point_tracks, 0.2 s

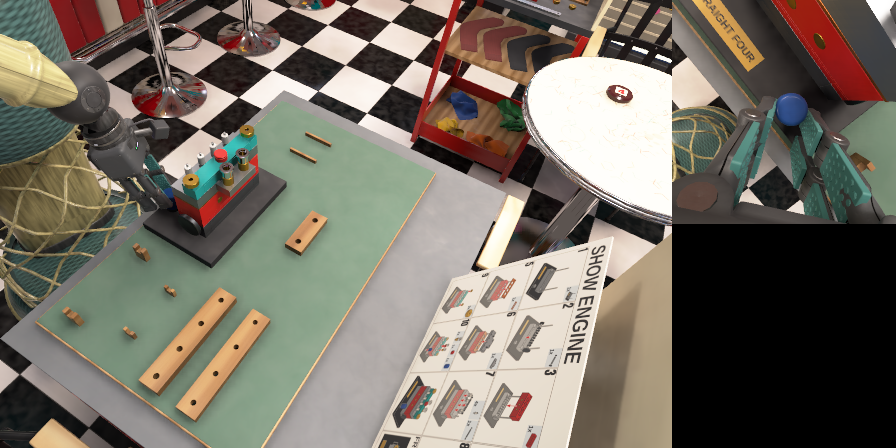R -330 -55 823, 17 57 81, 10 80 -59, 26. Base. Camera 724, 10 -59 -80
0: (118.5, 147.0, 0.726)
1: (156.8, 183.5, 0.837)
2: (153.4, 202.7, 0.810)
base: (0.000, 0.000, 0.000)

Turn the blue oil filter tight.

0: (123.5, 139.0, 0.738)
1: (159.4, 185.8, 0.834)
2: (154.2, 193.6, 0.822)
